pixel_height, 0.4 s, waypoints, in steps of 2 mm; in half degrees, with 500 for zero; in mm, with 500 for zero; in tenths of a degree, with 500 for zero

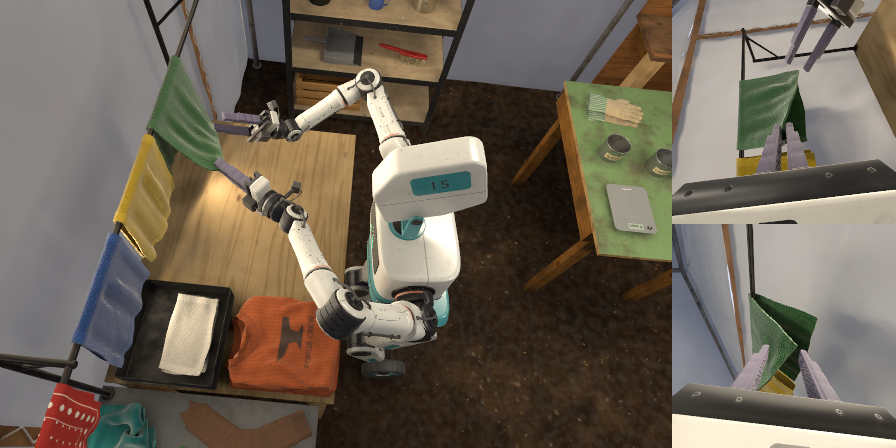R -284 1079 884, -78 -53 -33, -57 82 3, 56. L -252 1016 684, -78 3 63, 4 100 0, 10. Base. Camera 2304, 5 89 45, 100 -6 0

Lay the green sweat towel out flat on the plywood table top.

R211118622500501503500 L220165644500500500499 B500500500
